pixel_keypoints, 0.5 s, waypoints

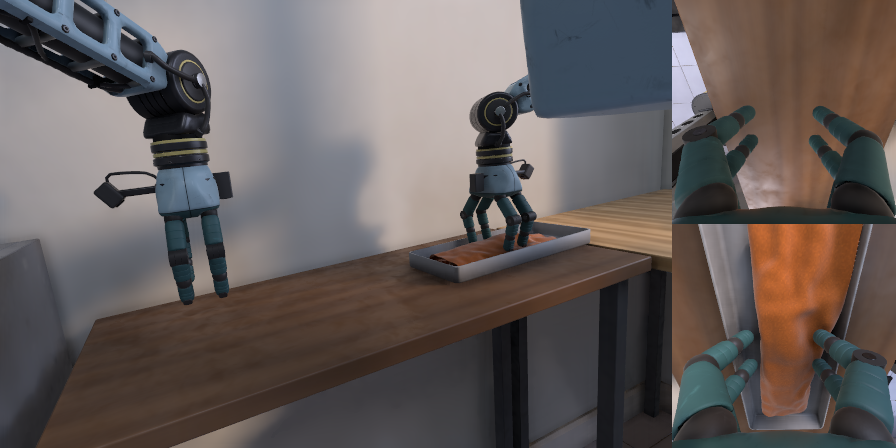R 294 25 695, 11 98 18, 43 12 -90, 61, tips 18 -39 131, 19 38 131, -19 41 131, -19 -39 131. L -159 65 457, 11 98 18, -34 -14 93, 59, tips 19 38 131, 19 -38 131, -19 -38 132, -19 38 132. Base. Camera 216, -11 -98 -18

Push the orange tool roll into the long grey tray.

R658383481641482486681488477t500499500i500503500m500498500 L350431500367567500368594501t500500500i500500500m500499500r500501500 B500500500
